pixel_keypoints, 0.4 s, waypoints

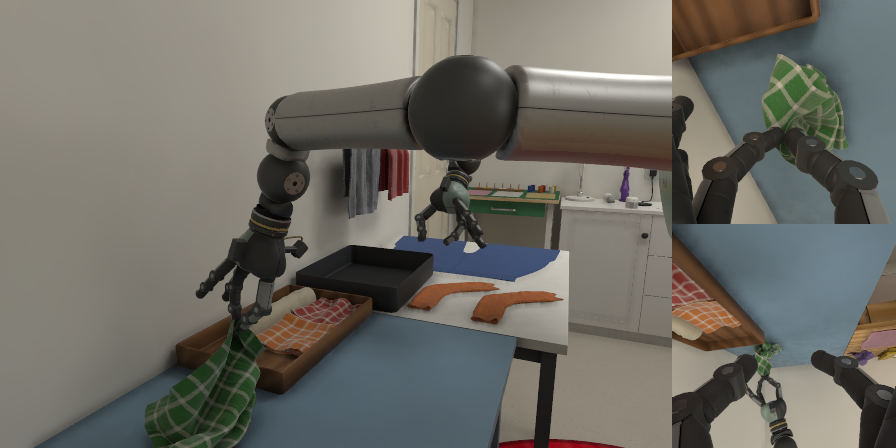R 227 29 1067, -41 81 -43, 81 10 -58, 43, tips 0 -31 145, 23 101 131, 0 30 147, -23 103 129. L -148 147 732, -31 93 22, 67 38 -64, 0, tips 0 9 146, 23 -78 145, 0 -7 149, -23 -87 141. Camera 448, 0 -98 -19

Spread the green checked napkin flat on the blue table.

R613456500584515502613520498t500500500i500502499m500500500r500501500 L427494441416610452412600457t500485493i500500501m500522489r500500500
